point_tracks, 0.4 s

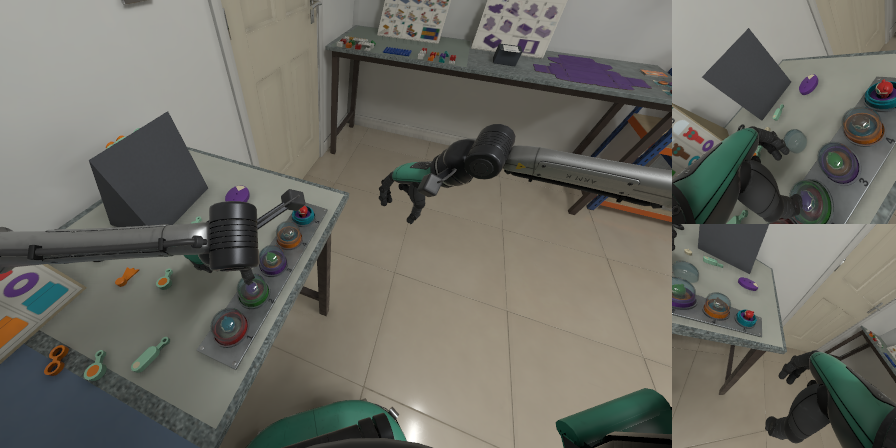R 138 -34 563, -4 65 76, -62 -61 49, 55, tips 15 12 125, 24 82 126, 6 82 125, -10 40 66, -21 39 60. L -186 79 476, -4 66 75, 75 52 -41, 57, tips 15 -10 124, 24 -83 126, 6 -82 125, -10 -40 66, -21 -39 60. Base. Head -14 42. Camera 488, 3 -65 -76
0: (412.2, 162.1, 0.472)
1: (410.9, 217.7, 0.544)
2: (385.5, 197.9, 0.581)
3: (0.015, 0.012, 0.125)
4: (0.024, 0.082, 0.126)
5: (0.006, 0.082, 0.125)
6: (-0.010, 0.040, 0.066)
7: (-0.021, 0.039, 0.060)
10: (214.5, 223.5, 0.386)
11: (247.5, 278.3, 0.460)
12: (223.2, 253.9, 0.492)
13: (0.015, -0.010, 0.124)
14: (0.024, -0.083, 0.126)
15: (0.006, -0.082, 0.125)
16: (-0.010, -0.040, 0.066)
17: (-0.021, -0.039, 0.060)
base: (0.000, 0.000, 0.000)
head: (-0.245, 0.734)

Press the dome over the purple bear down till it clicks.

0: (412.0, 162.1, 0.472)
1: (410.8, 217.7, 0.545)
2: (385.4, 197.9, 0.582)
6: (-0.010, 0.040, 0.065)
7: (-0.021, 0.039, 0.059)
10: (218.5, 232.2, 0.401)
11: (249.5, 283.9, 0.475)
12: (225.9, 260.0, 0.507)
13: (0.015, -0.011, 0.124)
14: (0.024, -0.082, 0.126)
16: (-0.010, -0.041, 0.066)
